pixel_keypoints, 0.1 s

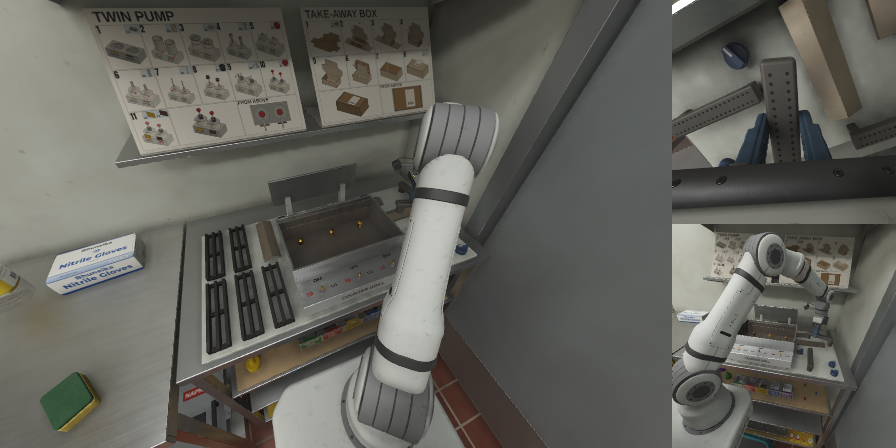R 274 -77 826, -1 74 68, -6 -68 74, 30. Base. Camera 1542, 0 -73 -68

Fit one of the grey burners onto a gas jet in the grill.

R578409459570460476570455450 B500500500
